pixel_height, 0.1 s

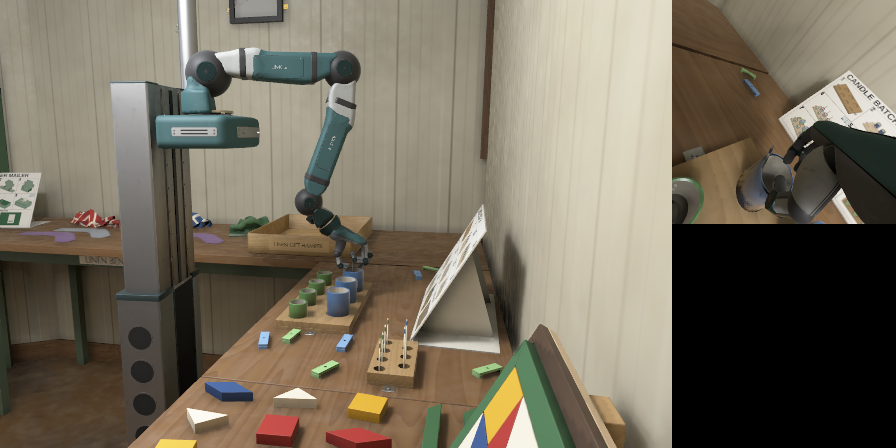R 52 375 1405, 8 100 0, 99 -8 14, 11, tips 17 29 106, 17 65 108, 6 45 70. Base. Camera 456, 0 17 99, 100 0 0

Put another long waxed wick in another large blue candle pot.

R353263098500500500499t500500500i500501500m500499504 B500500500
